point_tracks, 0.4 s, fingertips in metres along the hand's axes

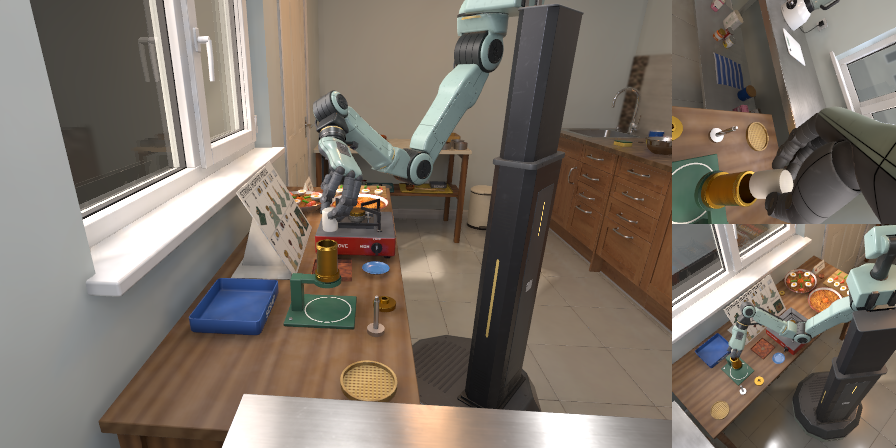R -10 -31 928, -34 93 11, 54 29 -79, 26, tips 20 32 148, 31 77 150, 8 78 150, -13 49 73. Base. Camera 561, -1 -94 -35
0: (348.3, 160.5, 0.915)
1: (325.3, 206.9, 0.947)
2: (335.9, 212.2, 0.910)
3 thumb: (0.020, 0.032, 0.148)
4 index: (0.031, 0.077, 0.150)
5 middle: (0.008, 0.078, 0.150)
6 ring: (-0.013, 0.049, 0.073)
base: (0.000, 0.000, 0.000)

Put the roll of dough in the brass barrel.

0: (345.6, 167.7, 0.912)
1: (323.9, 214.8, 0.937)
2: (331.0, 218.6, 0.912)
3 thumb: (0.020, 0.036, 0.148)
4 index: (0.031, 0.075, 0.149)
5 middle: (0.008, 0.076, 0.149)
